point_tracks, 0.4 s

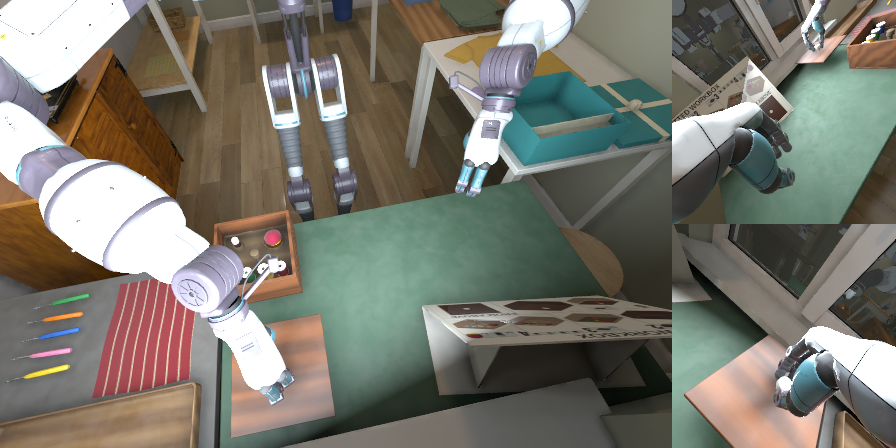R -117 286 603, 7 57 82, 42 73 -54, 18, tips 21 37 153, 34 75 155, 8 77 154. L 322 -109 751, 7 56 83, 24 -81 53, 28, tips 21 -34 153, 34 -82 155, 9 -82 155. Base. Camera 745, -7 -56 -83
0: (260.0, 353.7, 0.505)
1: (273.5, 357.1, 0.613)
2: (279.6, 375.9, 0.593)
3: (0.021, 0.037, 0.153)
4: (0.034, 0.075, 0.155)
5: (0.008, 0.077, 0.154)
10: (480.2, 141.2, 0.652)
11: (464.7, 172.1, 0.763)
12: (464.4, 186.2, 0.738)
13: (0.021, -0.034, 0.153)
14: (0.034, -0.082, 0.155)
15: (0.009, -0.082, 0.155)
base: (0.000, 0.000, 0.000)

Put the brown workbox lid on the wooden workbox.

0: (238.4, 309.6, 0.484)
1: (257.4, 324.6, 0.589)
2: (260.8, 335.4, 0.577)
3: (0.023, 0.052, 0.149)
4: (0.033, 0.067, 0.152)
5: (0.008, 0.070, 0.151)
10: (479.8, 140.9, 0.652)
11: (464.4, 171.8, 0.764)
12: (464.1, 186.0, 0.738)
